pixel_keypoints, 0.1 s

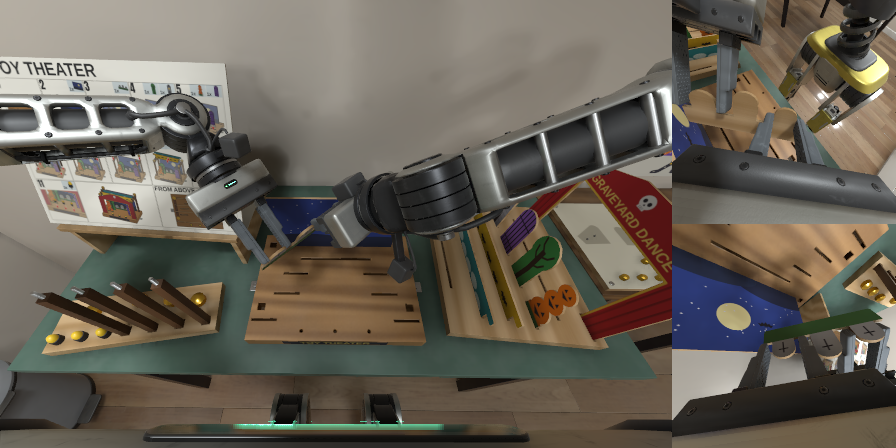R -11 -14 411, -48 6 87, -71 56 -43, 40. L -96 37 374, 54 83 17, -71 55 -43, 29. Base. Head 0 52. Camera 528, 0 -61 -79

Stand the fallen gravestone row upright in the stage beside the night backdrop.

R537474500497481479488491522 L388433500420552494452518506 B500500500 E500500
